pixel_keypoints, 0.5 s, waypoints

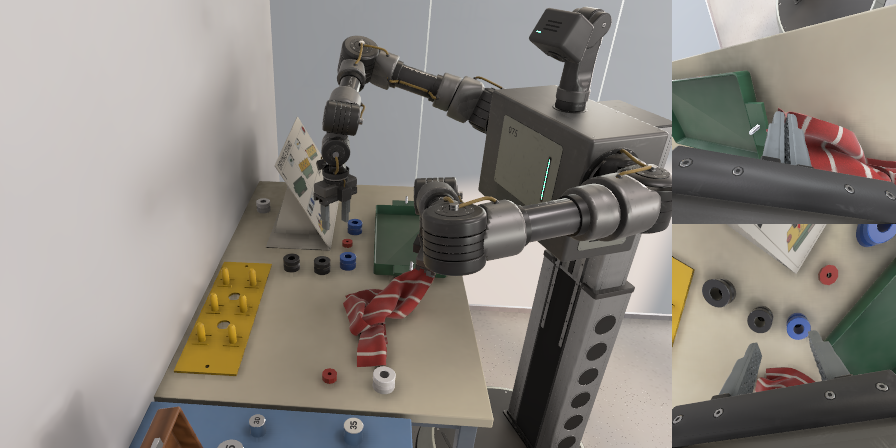R -1 -8 1424, 0 87 49, 76 -32 57, 57. L 233 113 1298, 9 59 80, -43 75 -50, 2. Base. Camera 838, 0 -87 -49

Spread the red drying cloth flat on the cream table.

R499433501 L596523489592571490594564487 B500500500
